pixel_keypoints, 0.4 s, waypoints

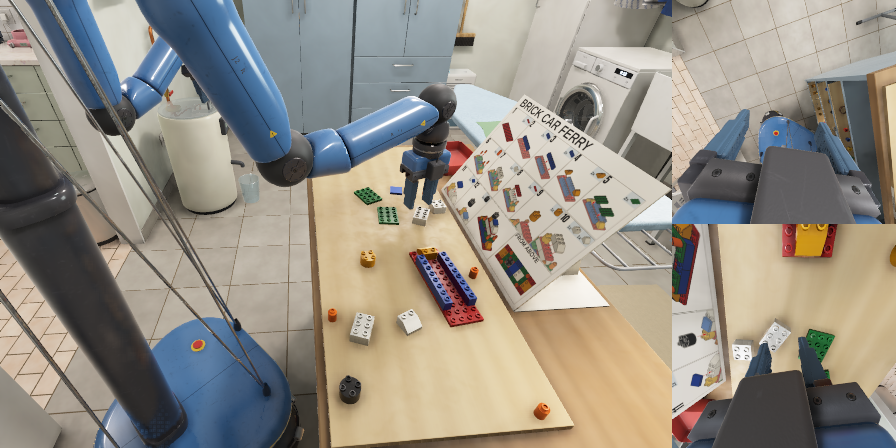R 191 -56 833, -2 79 61, -91 24 -34, 40. L -355 -374 1082, 8 66 74, 91 25 -32, 94. Base. Camera 531, 2 -79 -61

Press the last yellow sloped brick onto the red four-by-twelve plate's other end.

R590392500591458500570467500 L368255500 B508499609
